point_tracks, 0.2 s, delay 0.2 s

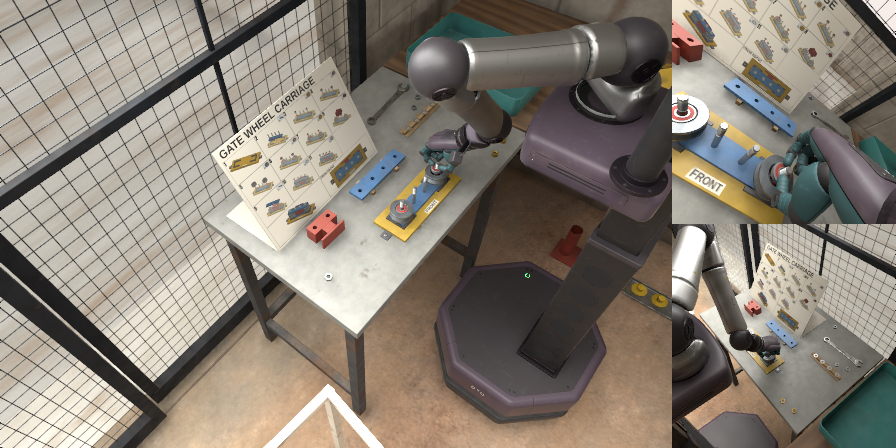R 265 -146 1353, 5 58 81, -76 -50 41, 4, tips 18 33 106, 18 61 107, 6 44 74, -10 40 66, -21 39 59. Base. Camera 1883, -6 -58 -81
0: (441.4, 134.2, 1.256)
1: (440.0, 169.4, 1.348)
2: (432.3, 165.2, 1.358)
3: (0.018, 0.033, 0.106)
4: (0.018, 0.061, 0.107)
5: (0.006, 0.044, 0.074)
6: (-0.010, 0.040, 0.066)
7: (-0.021, 0.039, 0.059)
base: (0.000, 0.000, 0.000)

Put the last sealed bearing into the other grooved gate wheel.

0: (440.9, 139.6, 1.271)
1: (440.7, 174.5, 1.362)
2: (431.2, 169.4, 1.374)
3: (0.018, 0.029, 0.110)
4: (0.017, 0.064, 0.111)
